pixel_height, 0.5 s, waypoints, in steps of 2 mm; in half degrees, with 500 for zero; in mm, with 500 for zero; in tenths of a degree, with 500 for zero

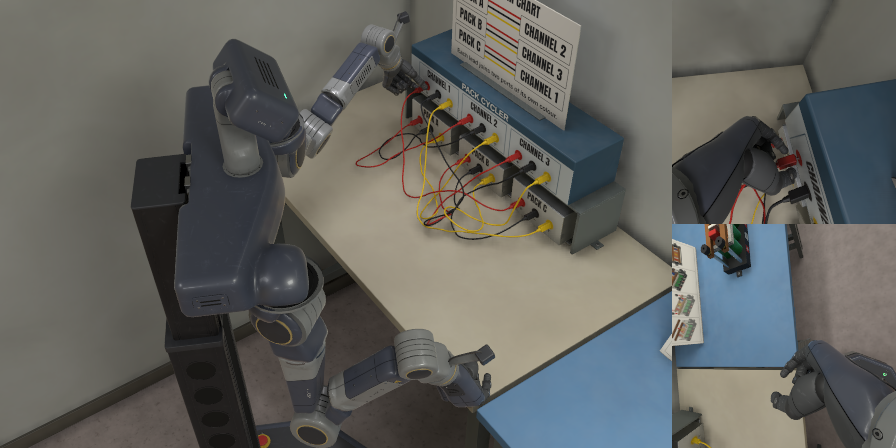R 194 1236 896, 45 44 78, 24 78 -57, 13, tips 15 27 124, 15 67 125, 6 43 74, -10 41 66, -22 39 60. L 145 1237 1828, 73 68 -6, 44 -54 -71, 12, tips 14 -28 124, 15 -66 126, 6 -43 74, -10 -40 66, -21 -39 59. Base. Camera 2266, -4 69 72, 100 6 0

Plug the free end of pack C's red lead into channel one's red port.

R483367515500500500501t500500500i500500500m500500500r500500500l500500500 L418085514500500500488t500492500i501512500m500500500r500499499l500500500 B500500500
